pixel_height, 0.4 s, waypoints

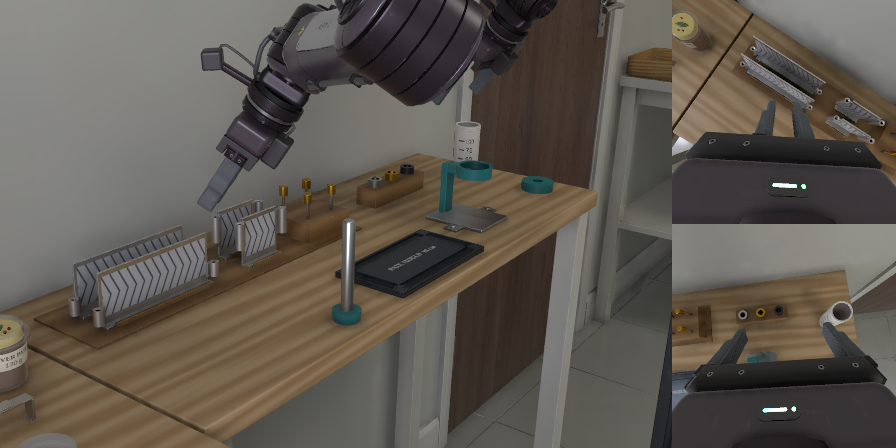R 211 315 1527, -44 82 37, 64 0 77, 110. L -142 355 1066, -53 84 8, 15 0 99, 24. Base. Camera 503, 1 34 94, 100 -2 0

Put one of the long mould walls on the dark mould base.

R457090188 L174199139500448502500 B500500500
